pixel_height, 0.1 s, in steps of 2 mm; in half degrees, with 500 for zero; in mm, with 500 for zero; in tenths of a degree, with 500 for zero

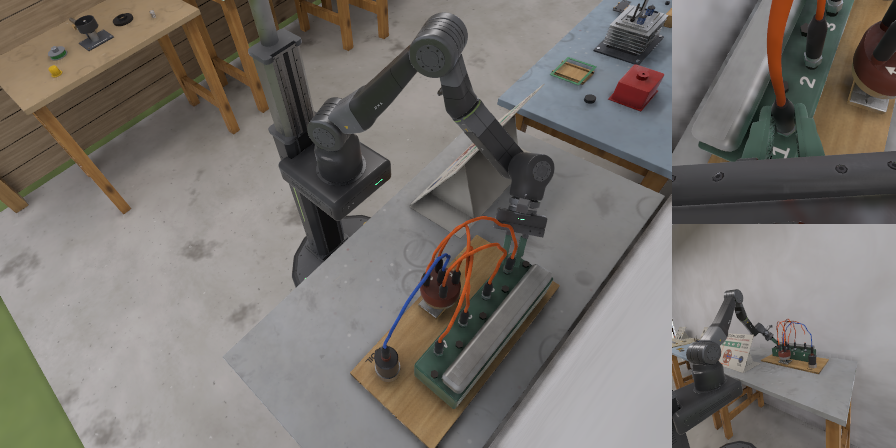R 297 971 556, -24 70 -67, -94 0 34, 18. Base. Camera 1976, -11 80 59, 99 14 0

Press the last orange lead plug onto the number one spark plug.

R510259504499500499515 B500500500
